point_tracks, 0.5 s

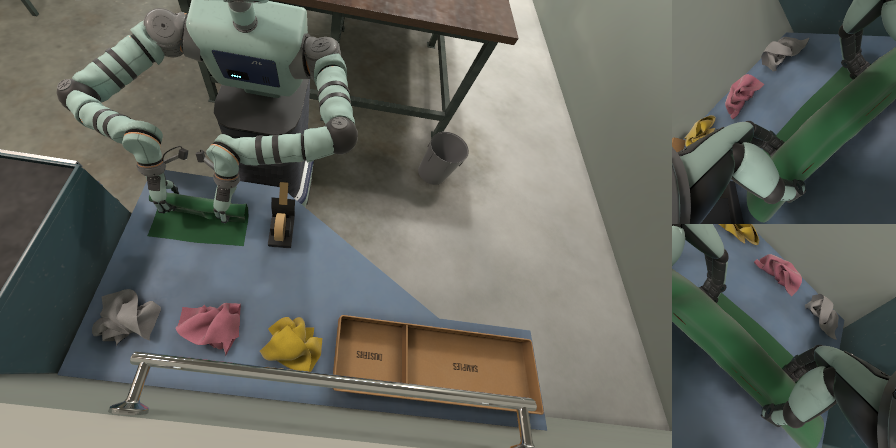R -477 -69 890, -1 25 97, -14 96 -25, 32, tips 13 15 104, 17 60 105, 3 60 105. L -326 -46 898, -16 23 96, 14 -96 25, 33, tips 12 -16 104, 17 -61 105, 3 -62 105. Base. Camera 875, 11 -43 -90
0: (149.2, 184.4, 0.773)
1: (175.3, 191.2, 0.896)
2: (170.5, 207.9, 0.883)
3: (0.013, 0.015, 0.104)
4: (0.017, 0.060, 0.105)
5: (0.003, 0.060, 0.105)
10: (216.1, 194.7, 0.782)
11: (227.0, 199.2, 0.904)
12: (223.0, 216.0, 0.891)
13: (0.012, -0.016, 0.104)
14: (0.017, -0.061, 0.105)
15: (0.003, -0.062, 0.105)
base: (0.000, 0.000, 0.000)

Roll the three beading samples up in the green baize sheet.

0: (147.0, 190.3, 0.769)
1: (173.9, 191.9, 0.890)
2: (171.4, 204.4, 0.887)
3: (0.014, 0.032, 0.101)
4: (0.018, 0.049, 0.102)
5: (0.004, 0.053, 0.103)
10: (214.2, 200.9, 0.778)
11: (226.1, 200.0, 0.898)
12: (223.9, 212.7, 0.895)
13: (0.014, -0.033, 0.101)
14: (0.017, -0.050, 0.103)
15: (0.004, -0.057, 0.103)
